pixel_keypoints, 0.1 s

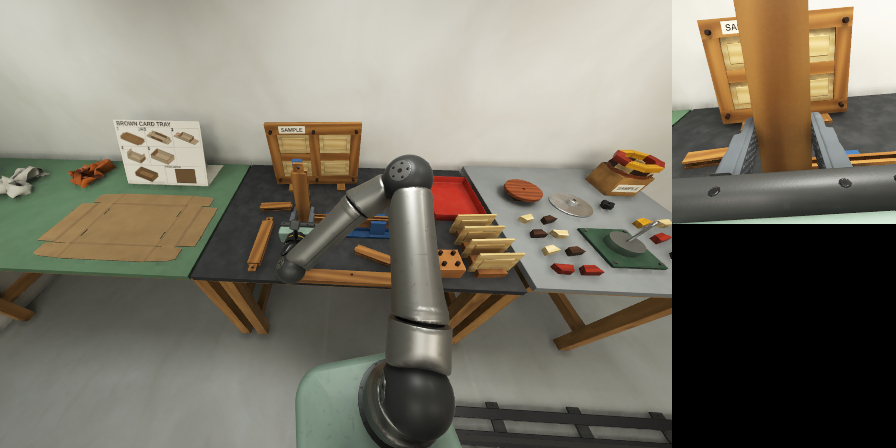R -106 -44 744, 6 -73 69, 100 4 -4, 45. Base. Head -9 47. Camera 704, 0 -68 -73

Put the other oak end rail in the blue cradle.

R461517508460476507476477507 B500500500
